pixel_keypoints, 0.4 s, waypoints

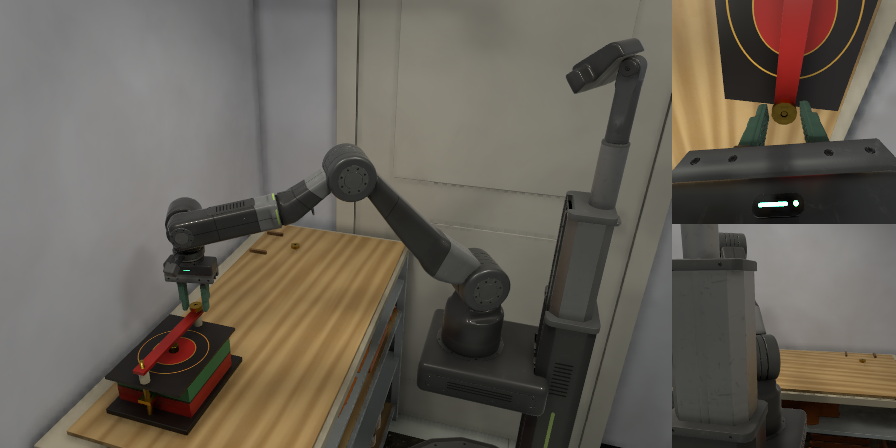R -328 189 1293, 0 90 43, -99 -5 10, 37. Base. Camera 896, 0 -90 -43

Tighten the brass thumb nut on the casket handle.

R354552500370616509350622492
